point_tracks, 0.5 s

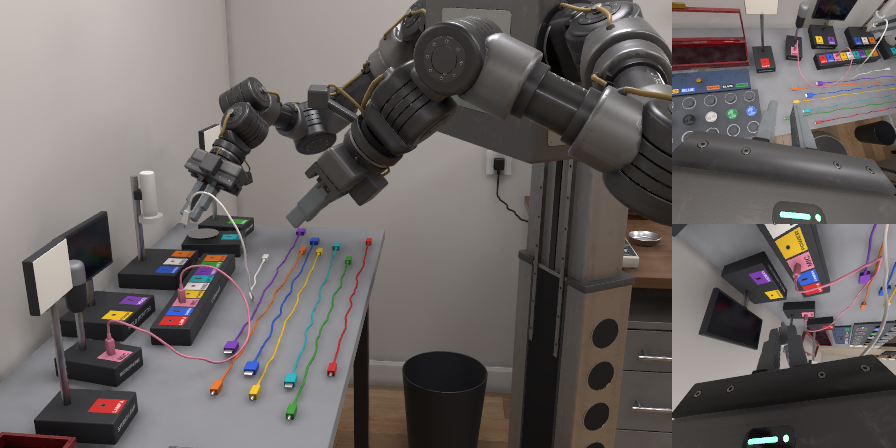R -279 -22 1451, -46 84 -28, 87 38 -32, 12. L -41 -14 947, -61 58 54, 47 -28 84, 20. Base. Camera 625, -2 -95 -31
0: (221.8, 160.9, 1.484)
1: (183.6, 208.8, 1.456)
2: (196.9, 214.9, 1.446)
10: (362.9, 152.2, 0.882)
11: (310.4, 208.1, 0.964)
12: (294.3, 216.4, 0.930)
base: (0.000, 0.000, 0.000)

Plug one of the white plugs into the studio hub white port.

0: (223.9, 199.2, 1.530)
1: (193.7, 250.1, 1.531)
2: (197.8, 252.8, 1.516)
10: (362.9, 152.6, 0.882)
11: (310.5, 208.5, 0.963)
12: (294.4, 216.8, 0.930)
